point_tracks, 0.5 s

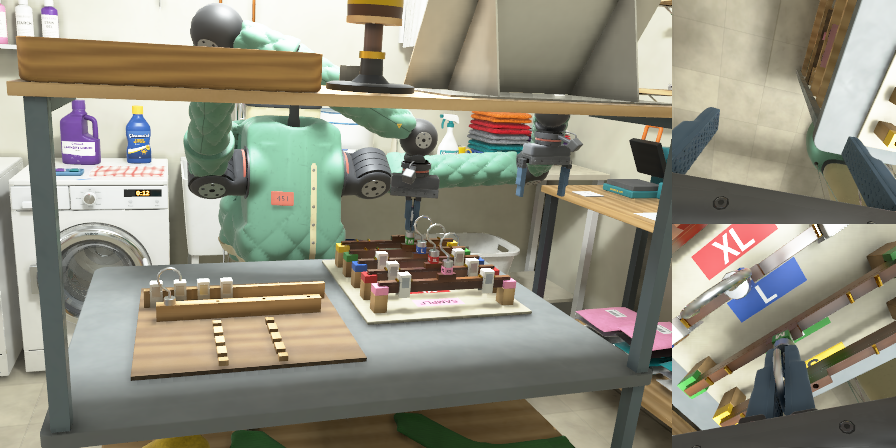R 180 2 1436, -5 96 26, -100 -7 6, 4. L 525 -83 1535, -5 96 26, -97 2 -26, 110. Base. Camera 500, 5 -96 -26
0: (414.3, 174.5, 1.405)
1: (415.0, 224.2, 1.435)
2: (404.9, 223.4, 1.437)
10: (546.6, 143.8, 1.504)
11: (517.4, 190.6, 1.519)
12: (561.8, 190.4, 1.552)
base: (0.000, 0.000, 0.000)

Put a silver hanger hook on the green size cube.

0: (414.0, 175.1, 1.405)
1: (411.8, 225.4, 1.428)
2: (407.5, 223.2, 1.446)
10: (546.7, 143.8, 1.504)
11: (517.4, 190.6, 1.519)
12: (561.8, 190.4, 1.552)
